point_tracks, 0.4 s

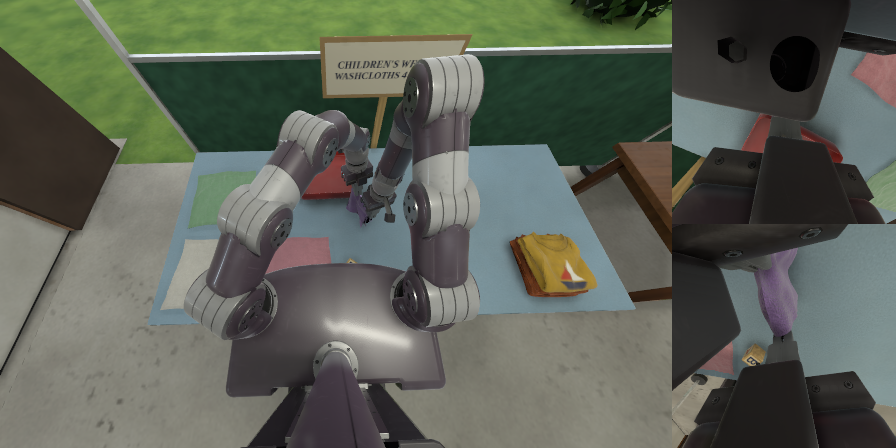R 123 -37 802, -7 44 90, 92 -31 23, 2. L 77 -120 838, 9 52 85, -93 36 -12, 2. Base. Camera 861, 0 -42 -91
0: (379.1, 193.3, 0.694)
1: (367.8, 213.4, 0.799)
2: (373.5, 211.5, 0.804)
10: (355.9, 165.5, 0.736)
11: (353.5, 190.8, 0.836)
12: (359.0, 188.7, 0.839)
base: (0.000, 0.000, 0.000)

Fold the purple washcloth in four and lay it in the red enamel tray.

0: (374.9, 183.8, 0.689)
1: (365.0, 206.3, 0.793)
2: (370.4, 203.0, 0.800)
10: (345.5, 161.2, 0.723)
11: (345.9, 186.9, 0.825)
12: (350.4, 184.1, 0.829)
